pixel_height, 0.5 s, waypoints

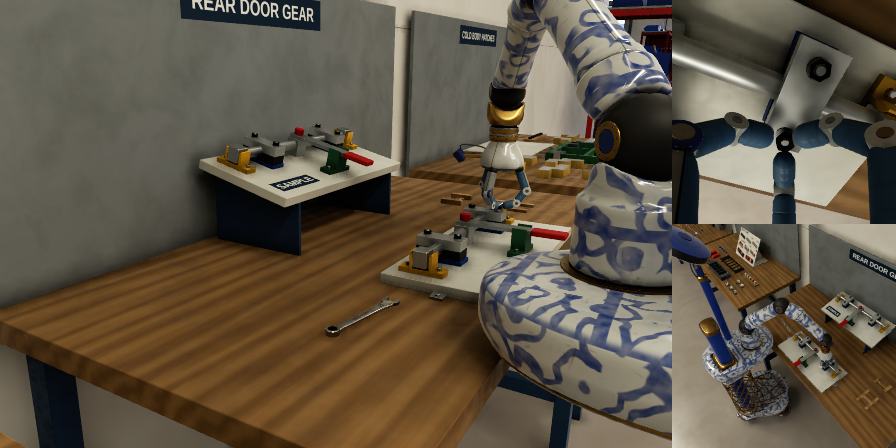R 356 303 1239, 0 100 1, 65 0 76, 18, tips 0 -17 132, 15 9 133, -15 9 132. Base. Camera 376, 0 26 96, 100 0 0

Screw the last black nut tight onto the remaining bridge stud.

R497207073500373500501t500500500i500500500m500500500 B500500500
